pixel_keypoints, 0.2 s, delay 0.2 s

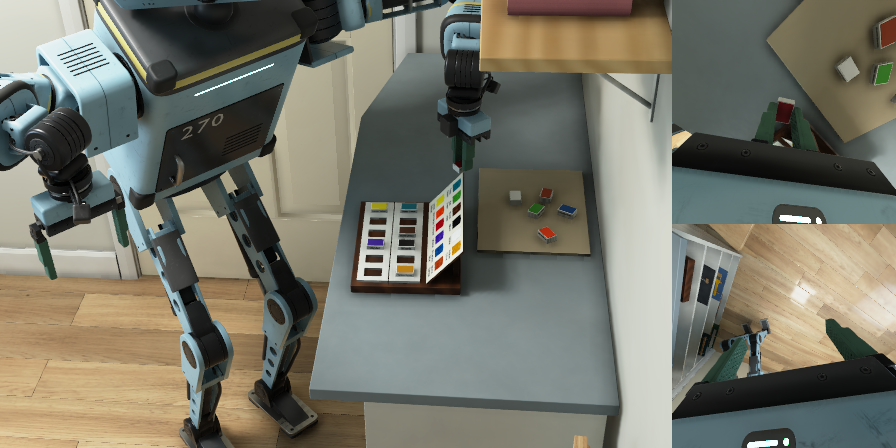R -379 45 1623, 5 79 61, -81 39 -44, 110. L 251 -126 2111, 5 79 61, 51 51 -70, 21. Base. Camera 1286, -5 -79 -61

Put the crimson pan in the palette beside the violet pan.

R236448500 L583345483587429484580415483 B500500500
